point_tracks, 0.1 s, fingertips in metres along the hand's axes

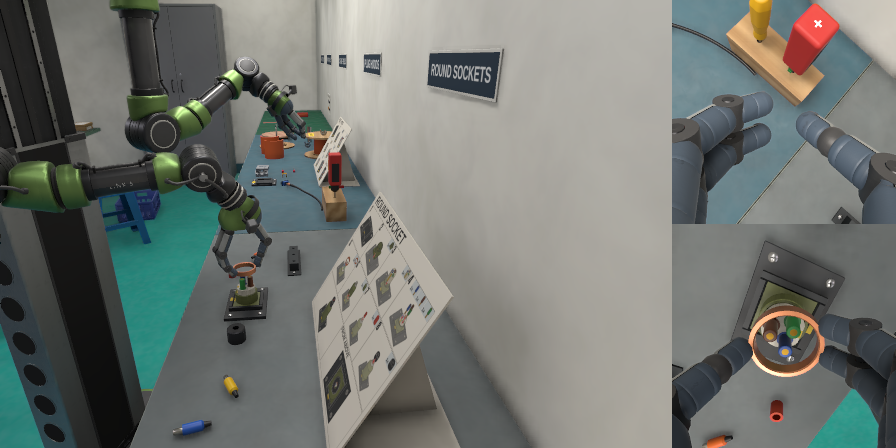R -199 87 917, 0 93 36, -82 21 -53, 42, tips 0 -29 145, 12 30 147, -12 30 147. L -118 -286 1338, 45 64 62, 68 20 -71, 15, tips 0 17 146, 12 -16 147, -12 -15 147. Base. Camera 531, 0 -93 -37
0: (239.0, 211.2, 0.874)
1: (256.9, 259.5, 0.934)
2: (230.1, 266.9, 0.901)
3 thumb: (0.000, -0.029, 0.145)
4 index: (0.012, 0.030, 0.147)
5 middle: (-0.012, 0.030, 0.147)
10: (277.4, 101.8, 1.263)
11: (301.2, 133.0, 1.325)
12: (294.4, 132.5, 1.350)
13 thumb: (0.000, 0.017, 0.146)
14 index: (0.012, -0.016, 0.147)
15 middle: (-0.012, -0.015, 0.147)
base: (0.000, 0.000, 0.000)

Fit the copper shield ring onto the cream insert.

0: (238.9, 214.6, 0.888)
1: (253.4, 262.5, 0.945)
2: (233.4, 268.3, 0.919)
3 thumb: (0.000, -0.020, 0.143)
4 index: (0.012, 0.023, 0.145)
5 middle: (-0.012, 0.023, 0.145)
13 thumb: (0.000, 0.018, 0.146)
14 index: (0.012, -0.015, 0.147)
15 middle: (-0.012, -0.015, 0.146)
